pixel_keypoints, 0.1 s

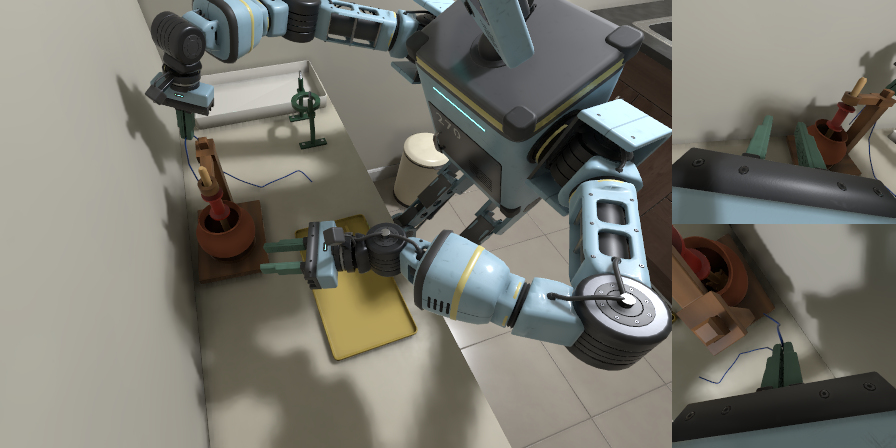R -341 -209 773, -25 64 73, -97 -21 -15, 3. L -118 61 605, -98 8 16, 2 -81 58, 32. Base. Camera 765, 3 -58 -82

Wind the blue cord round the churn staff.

R347291502353367499346364499 L499542500
